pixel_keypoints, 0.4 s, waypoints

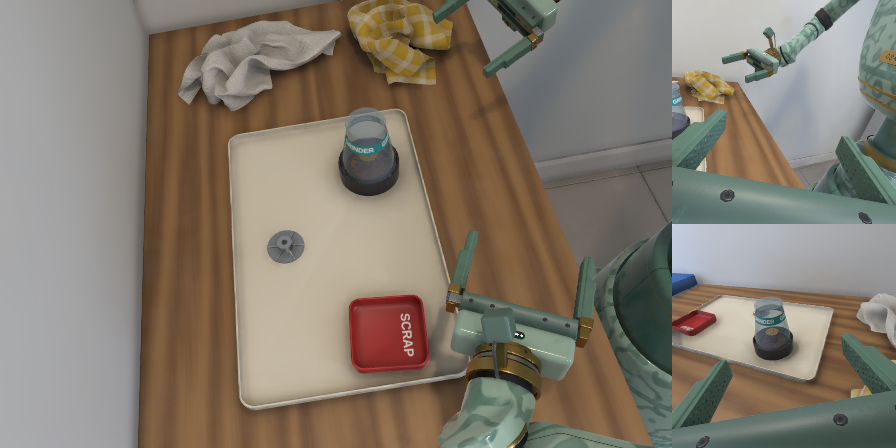R 190 -269 877, -81 59 4, -54 -77 35, 110. L 206 36 643, 33 -78 54, 94 23 -24, 110. Base. Camera 766, -9 -53 -84

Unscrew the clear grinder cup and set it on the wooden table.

R653169449643316477566243444 L670697500 B500500500
